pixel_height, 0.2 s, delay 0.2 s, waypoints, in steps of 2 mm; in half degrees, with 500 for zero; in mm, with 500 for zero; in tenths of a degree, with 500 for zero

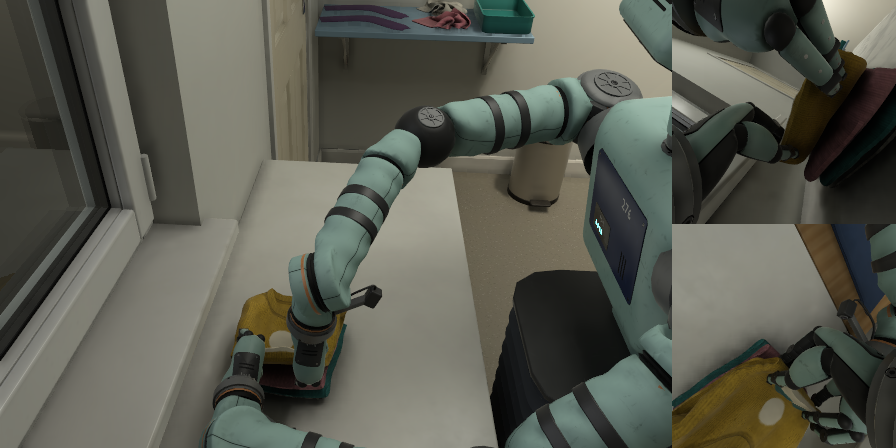R -35 665 581, -11 75 66, -13 64 -75, 4, tips 13 26 106, 18 42 106, 3 43 107. L -129 664 599, -24 68 69, -13 68 -72, 3, tips 12 -30 106, 16 -46 106, 2 -45 106. Base. Camera 1542, 1 58 82, 100 -1 0

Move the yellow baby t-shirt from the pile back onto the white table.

R308351448499500500496t502524492i498486494m501493497 L246342448500500500497t503476491i500515494m501508496 B500500500
